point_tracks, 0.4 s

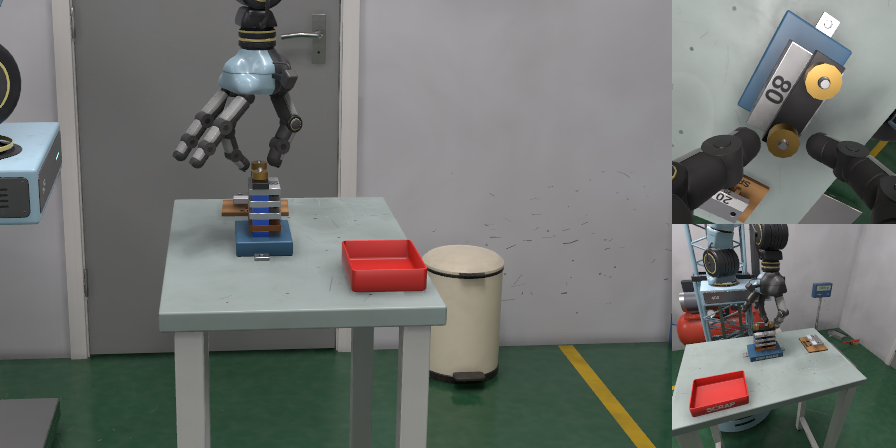R -126 -111 1823, -1 96 27, -83 14 -53, 35, tips 0 -30 176, 30 125 157, 0 28 178, -30 124 157. Camera 533, 1 -96 -27
0: (256.7, 81.2, 1.790)
1: (271.9, 152.8, 1.838)
2: (242.6, 156.6, 1.808)
3: (0.000, -0.030, 0.176)
4: (0.030, 0.125, 0.157)
5: (0.000, 0.028, 0.178)
6: (-0.030, 0.124, 0.157)

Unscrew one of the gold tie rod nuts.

0: (256.6, 81.5, 1.789)
1: (269.3, 153.5, 1.834)
2: (245.1, 156.6, 1.810)
3: (0.000, -0.023, 0.176)
4: (0.030, 0.124, 0.157)
5: (0.000, 0.022, 0.178)
